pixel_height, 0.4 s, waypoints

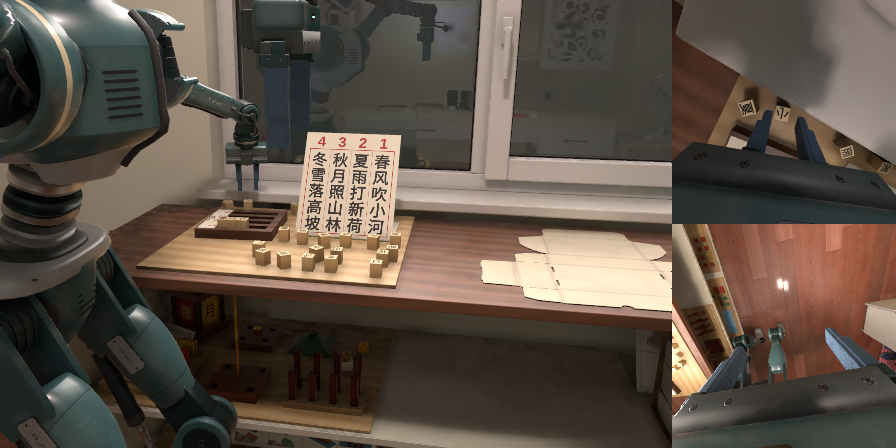R -46 86 643, 0 100 0, -12 0 -99, 110. L -244 394 1702, -2 98 17, 99 0 12, 33. Base. Camera 478, 0 28 96, 100 0 0

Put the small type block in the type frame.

L247201037500500500500 B500500500
